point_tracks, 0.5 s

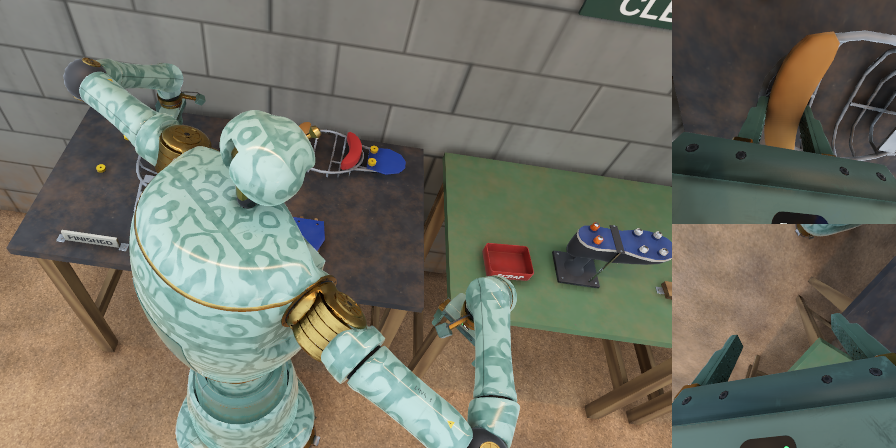R 268 258 1105, -11 58 81, -65 -66 38, 110. L -496 -286 1553, -11 59 80, -10 80 -60, 38. Base. Camera 1218, 11 -58 -81
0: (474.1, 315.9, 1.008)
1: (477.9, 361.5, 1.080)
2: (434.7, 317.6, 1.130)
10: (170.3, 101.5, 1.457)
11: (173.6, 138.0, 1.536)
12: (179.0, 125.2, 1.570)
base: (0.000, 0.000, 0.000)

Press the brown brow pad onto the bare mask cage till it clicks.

0: (474.0, 315.6, 1.008)
1: (477.8, 361.2, 1.080)
2: (434.5, 317.3, 1.130)
10: (171.0, 104.1, 1.465)
11: (174.3, 139.2, 1.547)
12: (178.8, 128.7, 1.576)
